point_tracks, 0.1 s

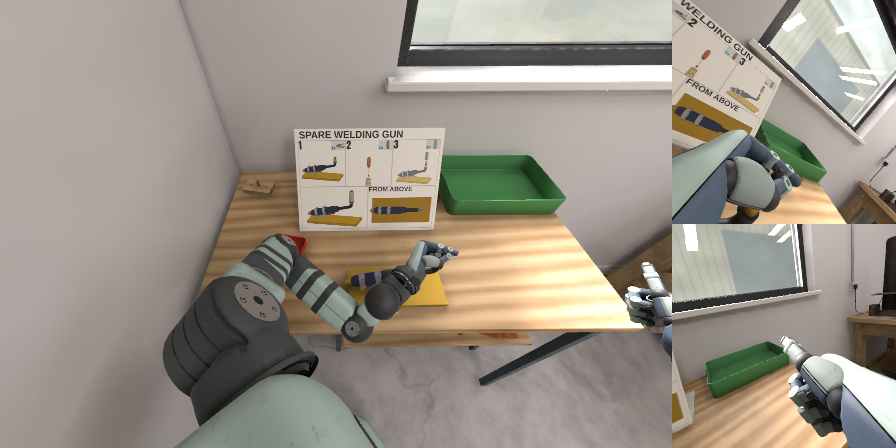R 464 118 451, -46 -21 86, 82 -48 32, 0, tips 55 80 67, 19 34 50, 5 31 48, -10 29 45. L 260 64 584, 100 -5 5, 7 76 -65, 0, tips 8 -42 100, 16 -36 103, 5 -39 51, -8 -36 47. Base. Head 52 49. Camera 1488, 0 -66 -75
0: (727.7, 330.9, 0.348)
1: (602.6, 294.8, 0.448)
2: (608.3, 288.2, 0.455)
3: (0.055, 0.080, 0.067)
4: (0.019, 0.034, 0.050)
5: (0.005, 0.031, 0.048)
6: (-0.010, 0.029, 0.045)
10: (399.0, 254.6, 0.578)
11: (453.9, 255.6, 0.578)
12: (450.7, 248.1, 0.591)
13: (0.008, -0.042, 0.100)
14: (0.016, -0.036, 0.103)
15: (0.005, -0.039, 0.051)
16: (-0.008, -0.036, 0.047)
base: (0.000, 0.000, 0.000)
head: (0.900, 0.849)

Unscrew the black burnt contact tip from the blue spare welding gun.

0: (727.7, 330.5, 0.348)
1: (602.6, 294.6, 0.448)
2: (608.3, 288.1, 0.455)
3: (0.054, 0.080, 0.067)
4: (0.020, 0.037, 0.047)
5: (0.004, 0.036, 0.045)
6: (-0.010, 0.031, 0.041)
10: (397.1, 256.4, 0.580)
11: (451.8, 257.3, 0.579)
12: (448.6, 249.8, 0.592)
13: (0.010, -0.042, 0.099)
14: (0.016, -0.034, 0.101)
15: (0.005, -0.038, 0.052)
